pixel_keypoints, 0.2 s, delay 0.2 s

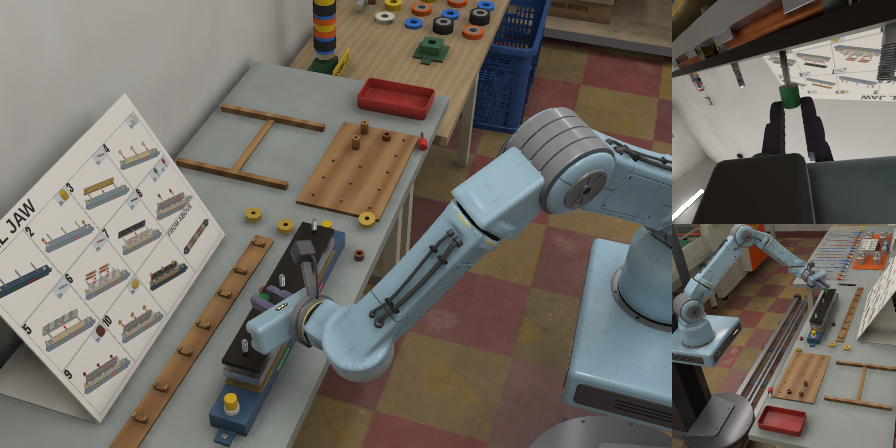R -91 101 1201, -62 -24 75, -76 44 -48, 16. Base. Camera 1003, 0 -75 -66

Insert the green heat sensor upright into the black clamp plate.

R486651503443601501427615504 B500500500
